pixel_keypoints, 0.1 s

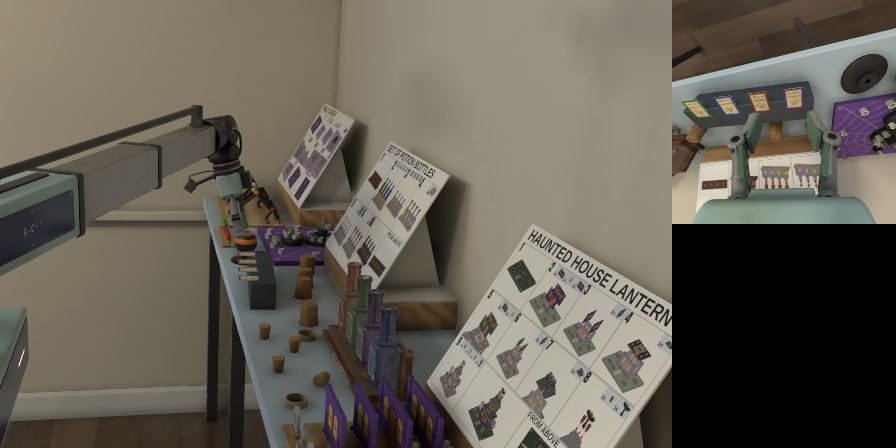R -219 9 1949, 19 95 25, -3 -24 97, 58. Base. Camera 1429, 5 -97 -25

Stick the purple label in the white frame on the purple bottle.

R390437508403517510403504509 B500500500
